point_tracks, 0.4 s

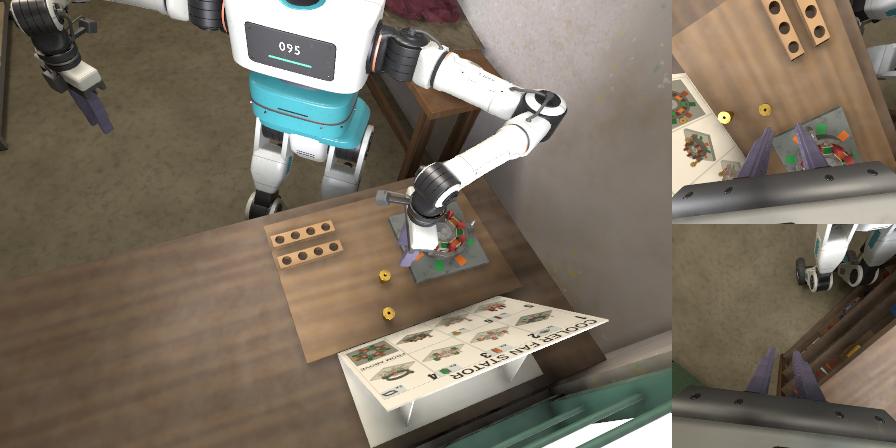R -545 -233 924, -8 51 85, 84 50 -23, 32. L 156 63 908, -7 50 86, 1 -86 50, 42. Base. Camera 900, 8 -52 -85
0: (74.4, 79.4, 0.822)
1: (91.5, 117.1, 0.930)
2: (107.2, 127.0, 0.918)
10: (416.4, 224.2, 0.805)
11: (402.4, 238.6, 0.924)
12: (404.5, 263.0, 0.893)
base: (0.000, 0.000, 0.000)

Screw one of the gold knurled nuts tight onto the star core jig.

0: (74.3, 79.3, 0.821)
1: (91.4, 117.1, 0.930)
2: (107.2, 126.9, 0.918)
10: (398.1, 244.8, 0.810)
11: (377.4, 259.9, 0.923)
12: (397.2, 278.4, 0.903)
